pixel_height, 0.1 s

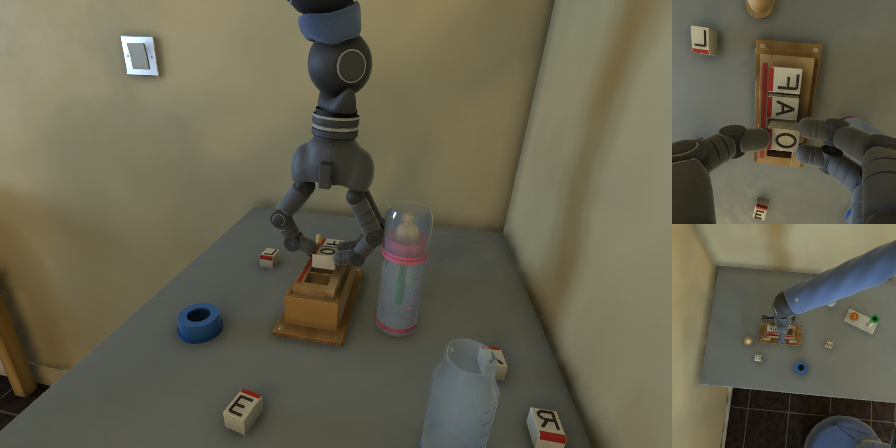R -8 277 503, -5 100 2, 98 5 -19, 27, tips 0 -26 158, 15 24 160, -15 23 159. Base. Camera 365, 1 41 91, 100 -3 0

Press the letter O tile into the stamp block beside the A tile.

R324259081500500500485t500521489i500482492m500483492 B500500500
